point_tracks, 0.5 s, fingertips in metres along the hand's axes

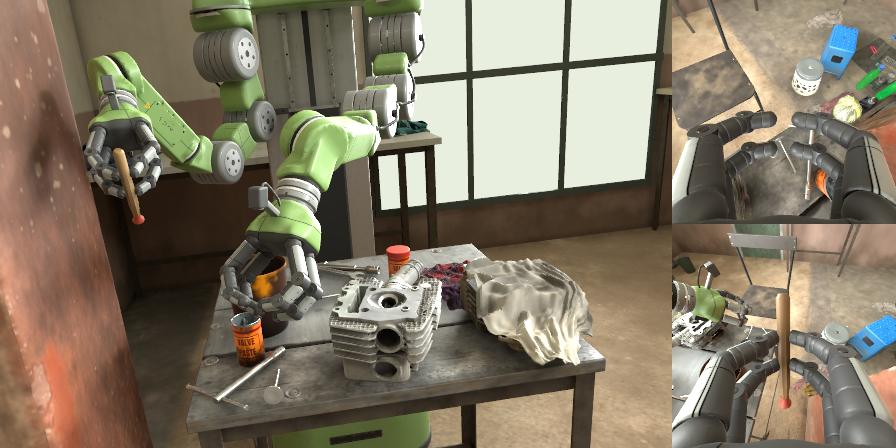R -303 -64 739, 32 75 -58, -94 18 -29, 7, tips 18 -11 146, 18 12 146, -18 12 145, -18 -11 145. L -93 112 617, -25 89 -37, -89 -6 46, 14, tips 19 15 130, 18 -15 130, -18 -15 131, -18 15 130. Base. Camera 398, -9 -95 -29
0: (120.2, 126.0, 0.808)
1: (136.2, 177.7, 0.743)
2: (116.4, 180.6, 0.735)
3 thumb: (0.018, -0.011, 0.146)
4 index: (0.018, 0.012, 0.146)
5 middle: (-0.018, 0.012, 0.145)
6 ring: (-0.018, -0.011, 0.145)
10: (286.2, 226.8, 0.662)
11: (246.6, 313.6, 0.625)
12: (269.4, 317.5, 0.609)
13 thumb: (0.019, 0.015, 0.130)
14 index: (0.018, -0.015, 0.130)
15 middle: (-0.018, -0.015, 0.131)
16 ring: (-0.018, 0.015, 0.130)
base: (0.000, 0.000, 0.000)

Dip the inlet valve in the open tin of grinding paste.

0: (122.7, 137.3, 0.813)
1: (136.3, 190.1, 0.747)
2: (121.8, 192.3, 0.741)
3 thumb: (0.018, 0.014, 0.132)
4 index: (0.018, -0.025, 0.121)
5 middle: (-0.018, -0.023, 0.123)
6 ring: (-0.018, 0.023, 0.125)
10: (288.0, 239.8, 0.667)
11: (248.8, 326.7, 0.630)
12: (271.6, 330.9, 0.614)
13 thumb: (0.019, 0.015, 0.131)
